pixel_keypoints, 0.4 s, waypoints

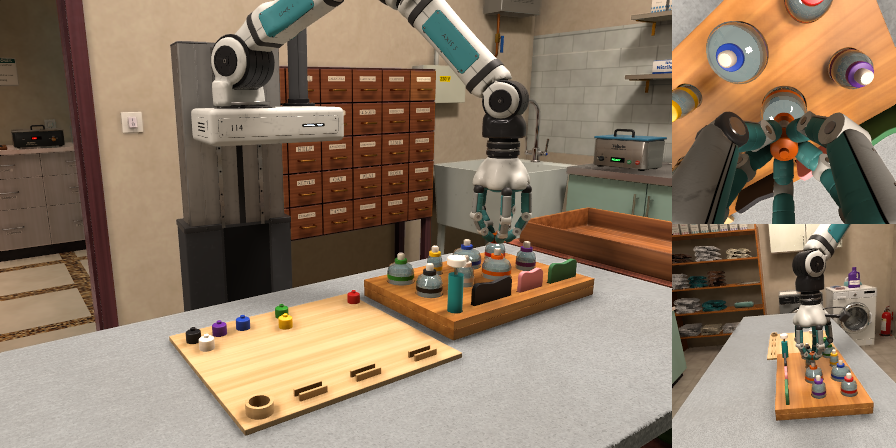R 314 19 1052, 2 97 23, 53 19 -82, 18, tips 0 -17 147, 16 -5 146, 10 14 147, -11 14 146, -16 -5 146. Base. Camera 382, -1 -97 -23

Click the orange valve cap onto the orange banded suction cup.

R663435505656525498665528510t500510495i488503494m492489494r508490493l512504494 B500500500
